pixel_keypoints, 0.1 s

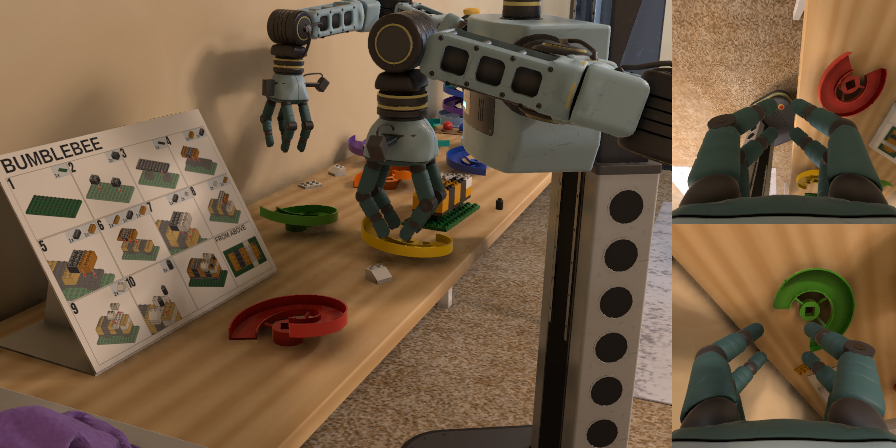R -99 -161 1624, -6 96 26, 55 25 -80, 41, tips 18 -29 131, 19 29 131, -19 29 131, -19 -28 131. L 79 0 1013, 1 95 31, -91 -13 40, 13, tips 19 14 131, 19 -15 131, -19 -14 131, -19 14 131. Base. Camera 492, 0 -95 -30

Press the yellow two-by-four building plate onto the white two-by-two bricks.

R427300470412392465437399468t500500500i500500500m500500500r500500500 L564355500548496501577501499i500500500m500501500r500500500 B500500500
